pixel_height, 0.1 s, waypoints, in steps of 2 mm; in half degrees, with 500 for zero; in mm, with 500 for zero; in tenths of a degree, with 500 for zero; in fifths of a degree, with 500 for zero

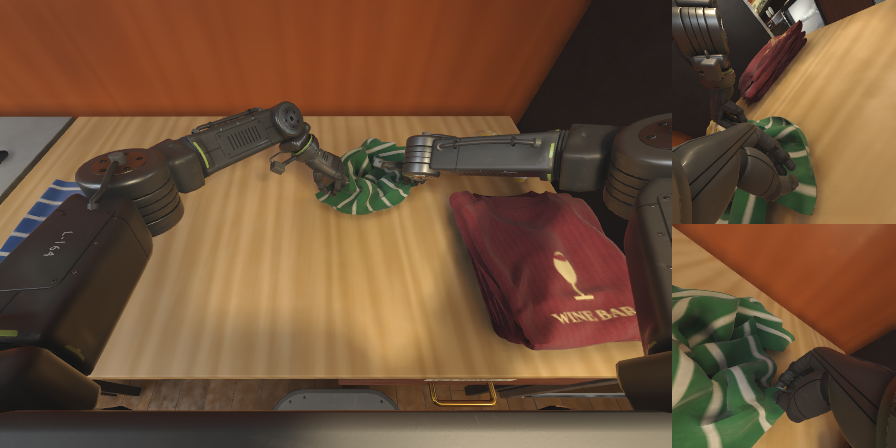R 178 515 494, 0 100 5, 34 -5 94, 0, tips 14 38 101, 18 49 105, 3 48 104, -11 44 102, -23 46 92. L -16 515 464, 0 100 5, -98 -1 18, 5, tips 13 -29 104, 18 -46 105, 3 -47 105, -11 -46 103, -24 -49 92. Base. Head 0 54. Camera 1328, 0 82 58, 100 0 0

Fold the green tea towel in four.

R408175418500498500501t505530479i498478489m501489495r500499500l500499500 L328184418500499500495t500494500i500504500m500505500r500504500l500504500 B500499500 E497496
